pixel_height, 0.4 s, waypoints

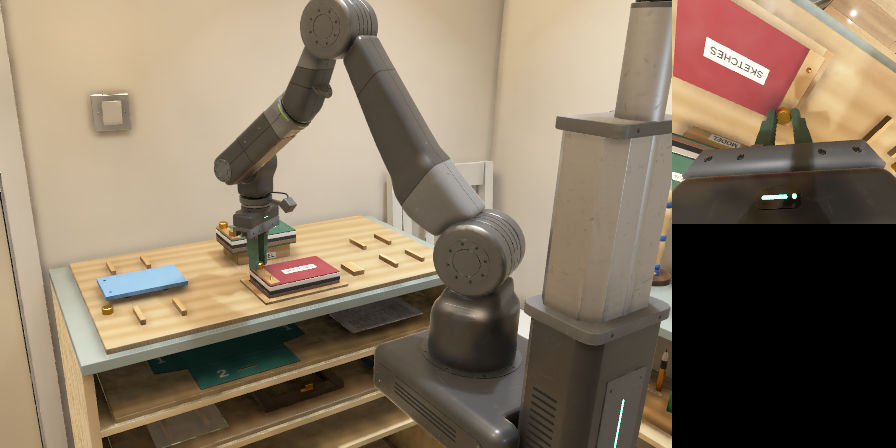R -167 482 1217, 0 100 0, -46 0 -89, 21. Base. Camera 550, 0 31 95, 100 -1 0

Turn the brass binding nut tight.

R257261068500611500494 B500500500
